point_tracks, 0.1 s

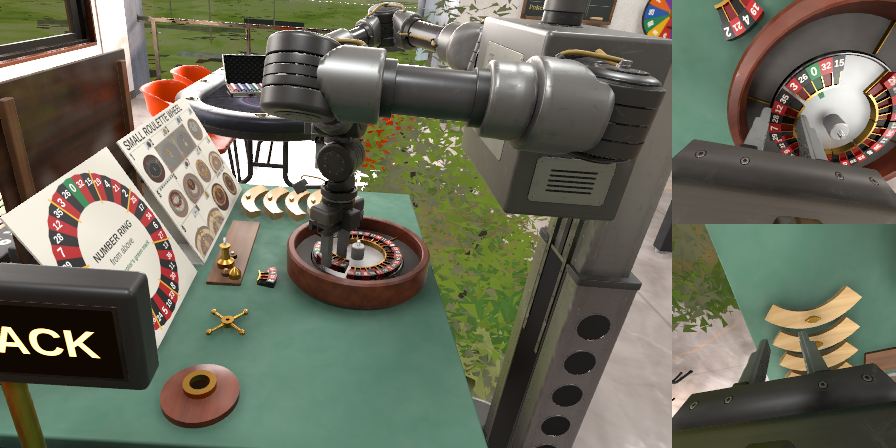R -46 -175 1324, -7 89 44, -2 44 -90, 41. L -4 65 960, -7 89 45, 65 -30 70, 36. Base. Camera 557, 6 -89 -45
0: (320.7, 117.6, 1.271)
1: (319.0, 156.8, 1.351)
2: (317.9, 163.9, 1.297)
10: (337.3, 201.2, 0.907)
11: (342.1, 250.7, 0.980)
12: (324.0, 260.4, 0.940)
base: (0.000, 0.000, 0.000)

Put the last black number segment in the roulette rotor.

10: (336.9, 204.5, 0.910)
11: (340.1, 254.5, 0.979)
12: (325.3, 262.6, 0.947)
